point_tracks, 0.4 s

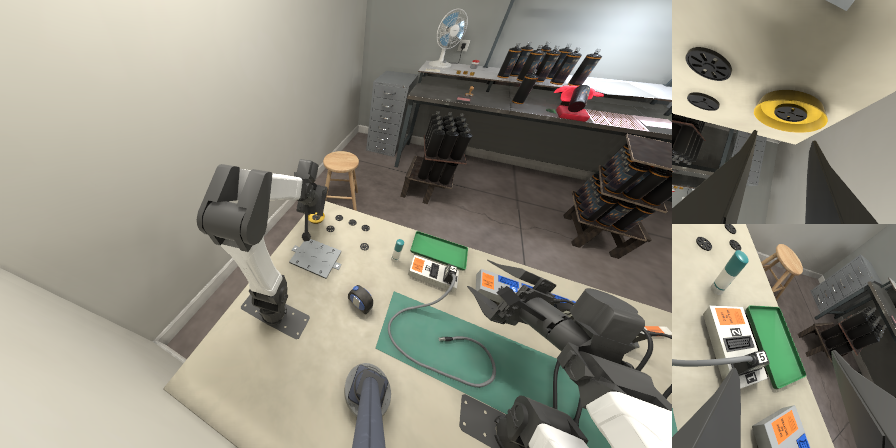R 341 123 523, -20 -39 90, 43 -86 -27, 75. L -81 -37 843, 15 8 98, -97 -16 17, 43. Camera 1445, 0 -68 -74
0: (532.3, 314.6, 0.415)
1: (469.1, 291.5, 0.536)
2: (494.0, 259.1, 0.510)
10: (304.3, 208.7, 0.724)
11: (305.6, 211.9, 0.848)
12: (321.6, 214.5, 0.837)

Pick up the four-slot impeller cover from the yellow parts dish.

0: (526.5, 311.0, 0.420)
1: (464.0, 290.0, 0.540)
2: (487.0, 257.0, 0.515)
10: (304.4, 208.5, 0.725)
11: (305.7, 211.7, 0.848)
12: (321.7, 214.3, 0.838)
